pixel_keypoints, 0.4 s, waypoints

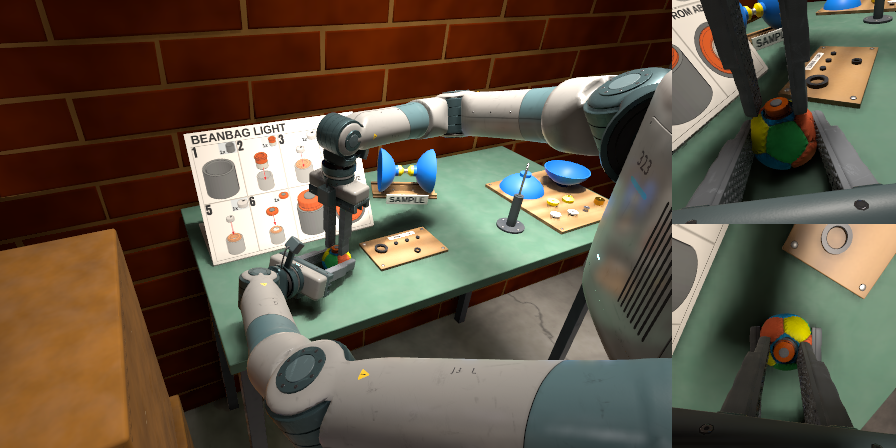R 2 47 942, -2 84 55, 72 39 -57, 29. L 5 81 967, 55 -15 82, 81 33 -48, 56. Base. Camera 616, 2 -84 -55

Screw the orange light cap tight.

R501460500490532481511529520 L469571500514560502489543499 B500500500
